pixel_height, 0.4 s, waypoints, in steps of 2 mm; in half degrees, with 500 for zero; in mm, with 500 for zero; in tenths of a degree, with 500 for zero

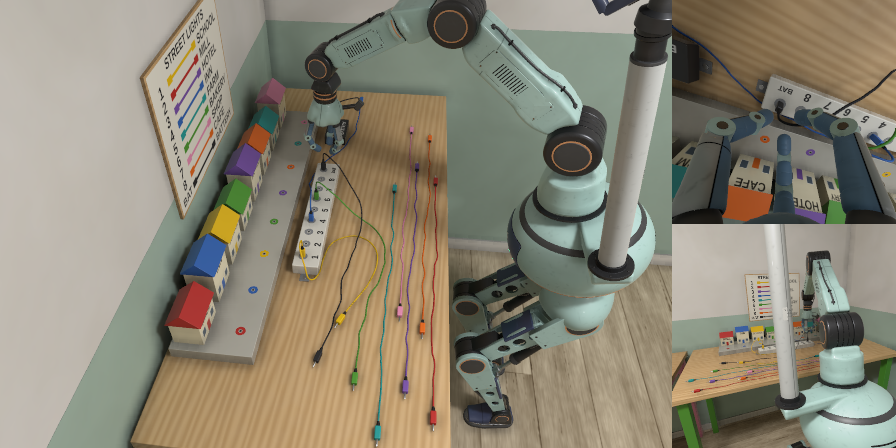R -44 911 1260, -1 100 2, -30 2 -95, 29, tips 0 -23 147, 19 11 147, -19 11 146. Base. Camera 1790, -1 69 72, 100 2 0

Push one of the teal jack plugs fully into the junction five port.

R351150447534493493500t500500500i500500500m500500500 B499500500
